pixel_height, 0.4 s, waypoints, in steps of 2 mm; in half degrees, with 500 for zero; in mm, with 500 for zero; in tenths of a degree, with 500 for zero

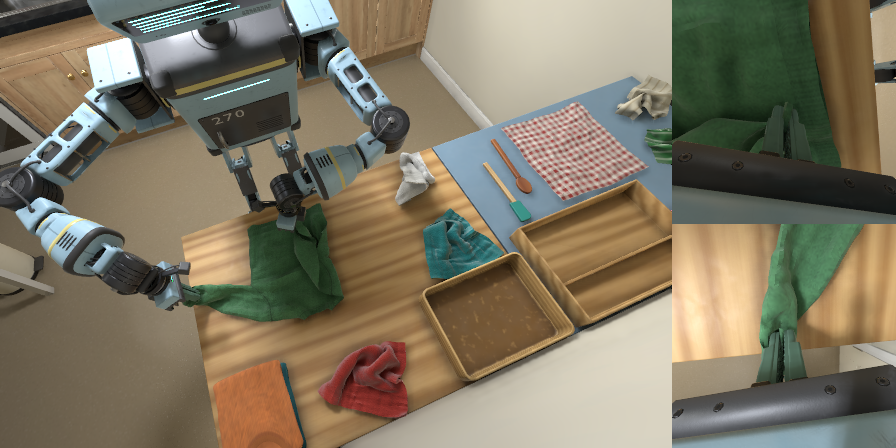R -433 838 236, 27 96 2, 49 -12 -86, 4. L -183 872 464, -12 99 6, 17 -4 98, 4. Base. Camera 1704, -4 88 47, 100 5 0

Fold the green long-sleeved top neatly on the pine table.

R193294433500500500502 L290222413500506500511 B500500500
